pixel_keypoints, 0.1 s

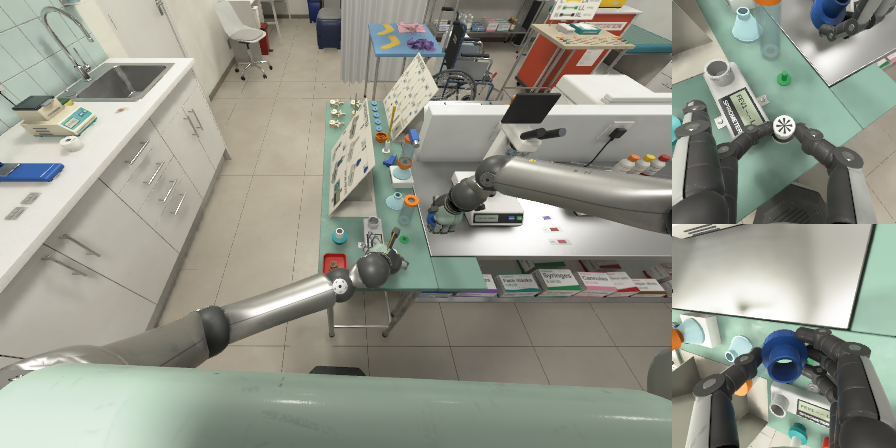R 333 -18 804, 6 23 97, 9 97 -24, 45, tips 0 -31 145, 23 22 145, 0 31 146, -23 21 145. L 174 94 749, 40 -4 91, 82 46 -34, 20, tips 0 19 145, 23 -90 140, 0 -18 146, -23 -90 140. Base. Camera 760, 0 -59 -81

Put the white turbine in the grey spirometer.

R612474501596480499600501503t500521494i500491497m500483495r500494498 L543531520553524524546520516t500491497i500500499m500513495r500500499 B500500500
